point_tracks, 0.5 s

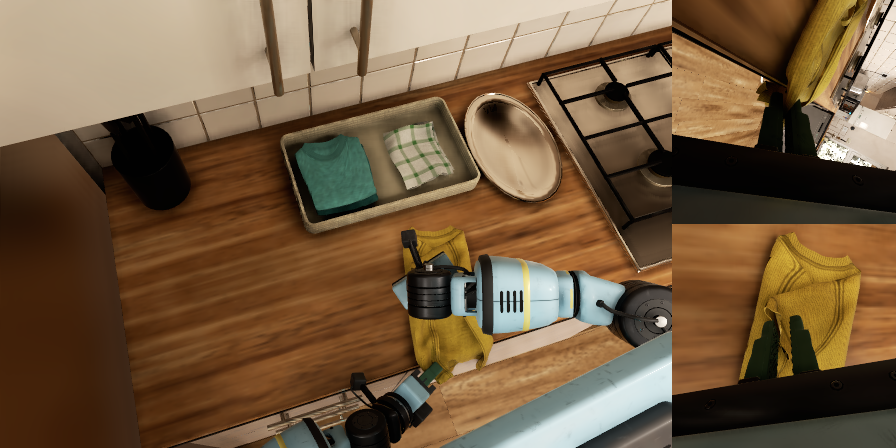R 169 92 1023, 11 -8 99, 82 -55 -13, 14. L 186 282 997, 64 -33 69, 36 -67 -65, 5. Base. Camera 1944, 1 -42 -91
0: (425.0, 281.6, 0.904)
1: (414.0, 274.7, 1.025)
2: (428.5, 265.5, 1.021)
10: (397.2, 406.5, 0.914)
11: (435.2, 367.1, 0.989)
12: (429.1, 373.4, 1.005)
base: (0.000, 0.000, 0.000)

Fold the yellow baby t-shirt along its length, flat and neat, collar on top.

0: (461.7, 273.0, 0.881)
1: (438.5, 280.7, 0.998)
2: (453.3, 270.2, 1.001)
10: (397.3, 406.5, 0.914)
11: (435.0, 367.5, 0.990)
12: (429.4, 373.1, 1.004)
